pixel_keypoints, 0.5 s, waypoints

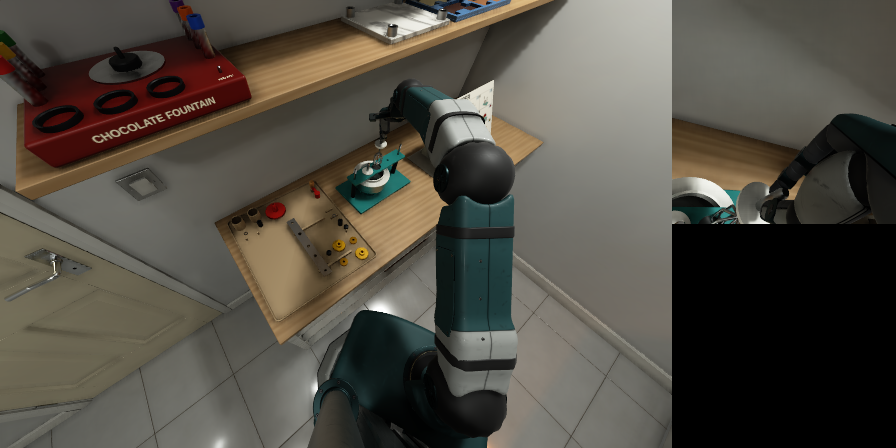R 167 -313 807, 0 53 85, -4 -85 53, 0, tips 15 37 124, 16 56 125, 7 44 63. Base. Head 26 58. Camera 782, 0 -53 -85

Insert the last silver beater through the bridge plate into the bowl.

R552325507546376509545371508t503515495i503485494m500501499 B500500500 E499500
